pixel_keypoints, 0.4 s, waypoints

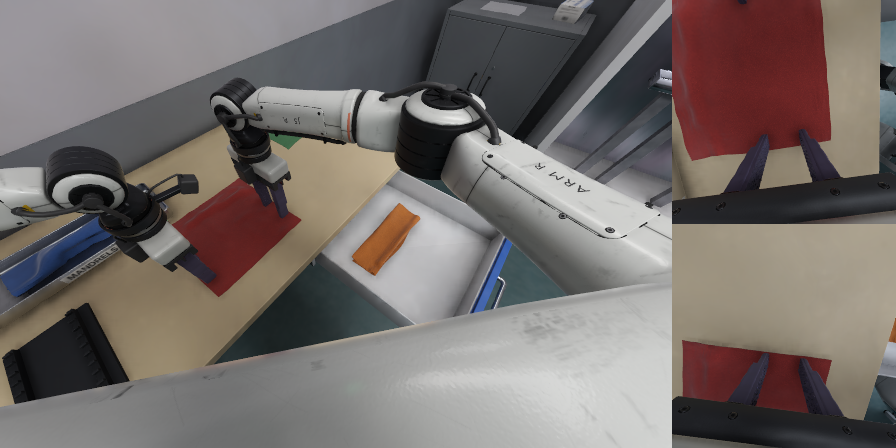R -156 -45 571, 0 56 83, 79 51 -34, 50. L -290 94 477, 0 56 83, 79 51 -34, 50. Base. Head -10 56. Camera 1311, 0 -56 -83

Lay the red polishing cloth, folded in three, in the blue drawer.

R426422509430466505447483509 L329523507374577508357552503 B500500500 E500499
